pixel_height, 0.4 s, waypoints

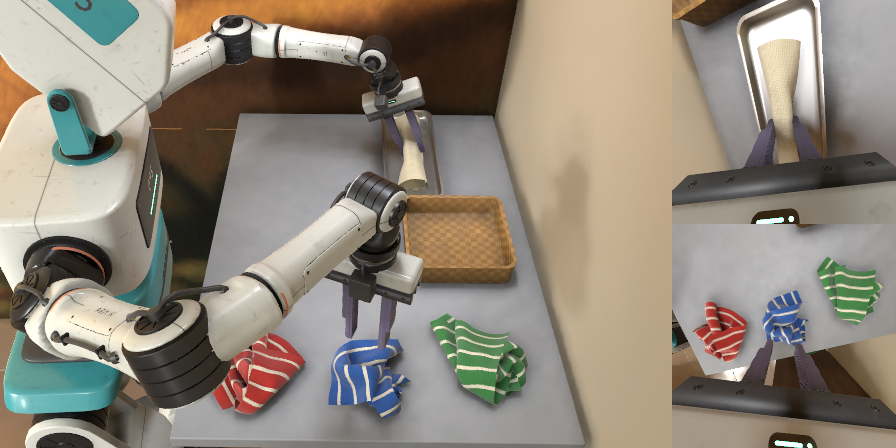R 48 786 600, -1 100 0, 92 0 -39, 40. L 178 912 1227, 37 93 0, -93 37 1, 30. Base. Camera 938, 0 68 73, 100 0 0

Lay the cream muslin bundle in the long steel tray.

L411147025500500500515 B500500500
